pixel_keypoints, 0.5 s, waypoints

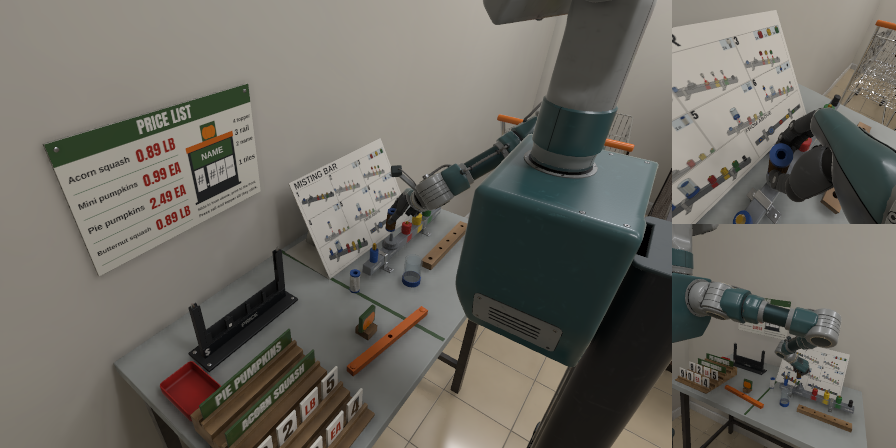R 162 -22 1207, -48 61 62, 33 -53 78, 22, tips 15 27 124, 24 64 125, 6 64 125, -9 41 58, -21 40 53. Base. Camera 833, 0 -82 -57

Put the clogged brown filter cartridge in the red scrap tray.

R563459409536511411537503404t502513496i499493498m500493498r499502498l500501498
